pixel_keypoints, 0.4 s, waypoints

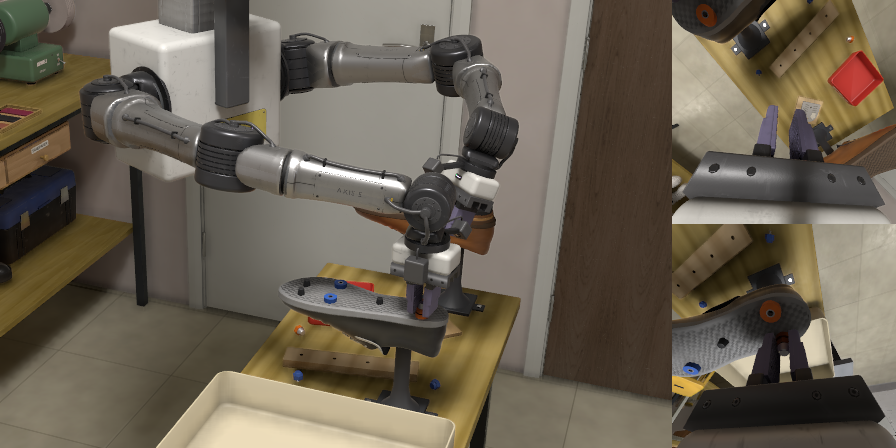R 136 125 1620, -3 91 41, 89 22 -41, 15. L 197 4 1772, -35 90 24, -44 -39 81, 18. Base. Camera 1004, 3 -91 -42

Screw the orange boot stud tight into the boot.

R590514500584613501587621499 L640406500 B500500500
